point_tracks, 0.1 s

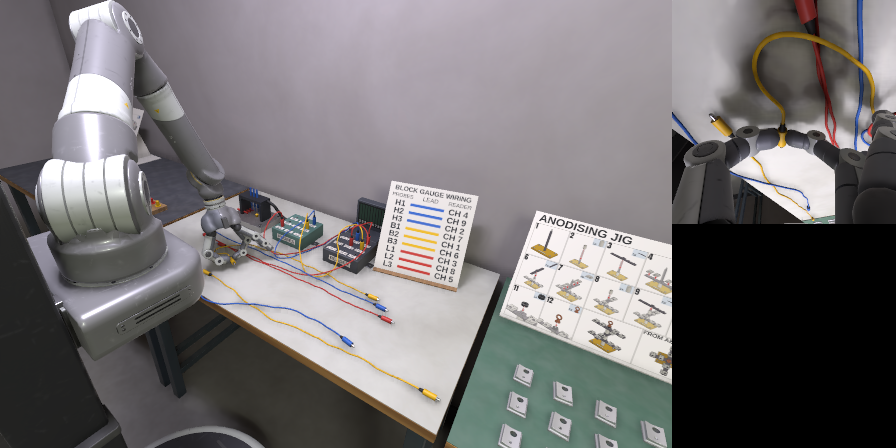R -324 113 1092, 18 93 33, 82 -32 47, 6, tips 0 -18 158, 30 116 164, 0 11 160, -30 116 163. Camera 667, 4 -87 -49
0: (220.6, 223.4, 1.052)
1: (227.6, 260.5, 1.085)
2: (235.5, 257.4, 1.098)
3: (0.000, -0.018, 0.158)
4: (0.030, 0.116, 0.164)
5: (0.000, 0.011, 0.160)
6: (-0.030, 0.116, 0.163)

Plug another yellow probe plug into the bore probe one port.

0: (220.9, 224.9, 1.055)
1: (228.7, 261.5, 1.089)
2: (234.8, 259.2, 1.098)
3: (0.000, -0.015, 0.157)
5: (0.000, 0.006, 0.158)
6: (-0.030, 0.116, 0.164)
